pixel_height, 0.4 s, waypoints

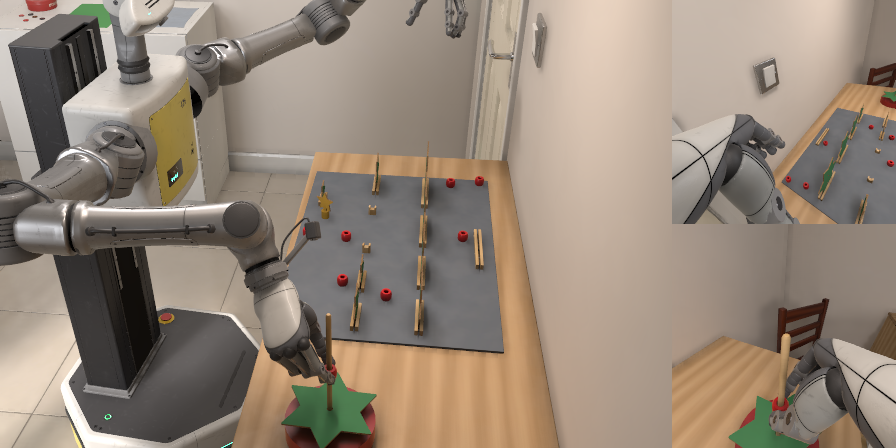R -17 757 764, 50 87 0, -1 0 -100, 8, tips 16 34 134, 17 67 135, 7 49 67, -11 46 60. L 214 543 1655, -28 90 -32, -74 0 67, 104, tips 9 10 133, 25 -112 135, 6 -113 135, -11 -113 131. Base. Camera 893, 0 55 83, 100 1 0

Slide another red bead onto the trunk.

R327394080500500500492t501508497i501493498m500500500r500499500 L429024350i500500500m500500500
